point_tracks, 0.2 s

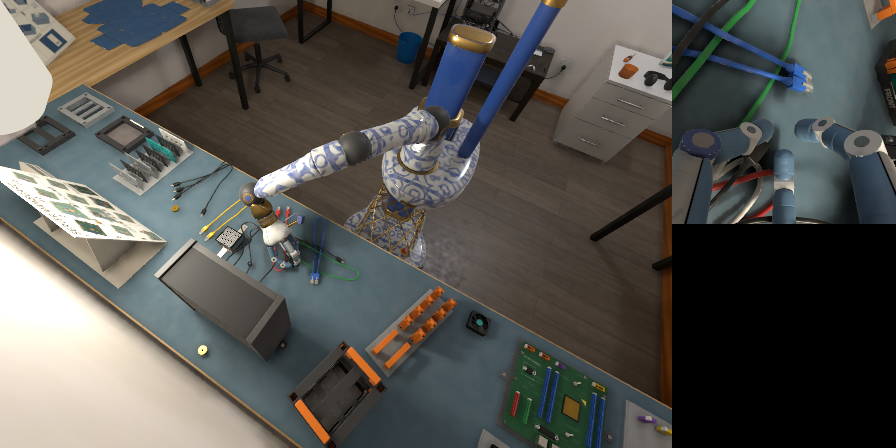R -135 122 996, 45 83 32, -38 51 -77, 22, tips 0 -19 147, 16 10 146, -17 10 146. Base. Camera 953, 7 -52 -85
0: (273.9, 230.0, 0.957)
1: (296.2, 256.9, 1.012)
2: (289.9, 264.7, 0.979)
3: (0.000, -0.019, 0.147)
4: (0.016, 0.010, 0.146)
5: (-0.017, 0.010, 0.146)
base: (0.000, 0.000, 0.000)

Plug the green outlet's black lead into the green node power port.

0: (275.1, 232.8, 0.966)
1: (297.2, 259.3, 1.021)
2: (290.9, 267.2, 0.988)
4: (0.017, 0.010, 0.147)
